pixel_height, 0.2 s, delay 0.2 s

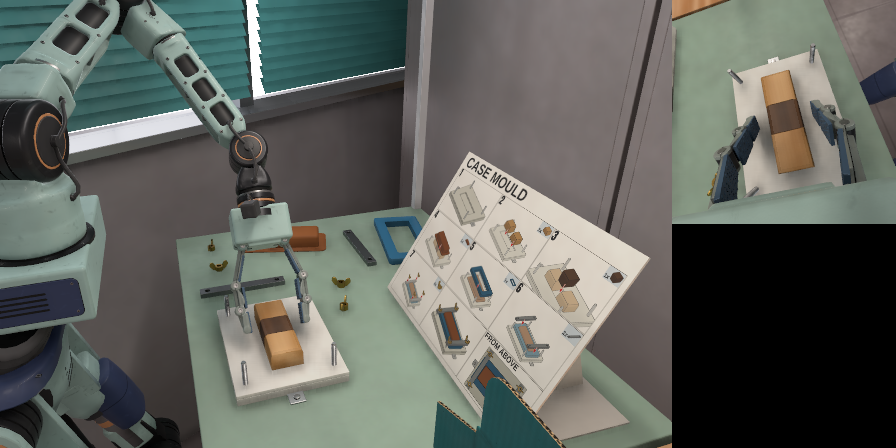R -103 513 743, 18 80 -57, -95 0 -30, 82. Base. Camera 568, 0 42 91, 100 1 0

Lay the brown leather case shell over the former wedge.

R272279099500480500500 B500500500
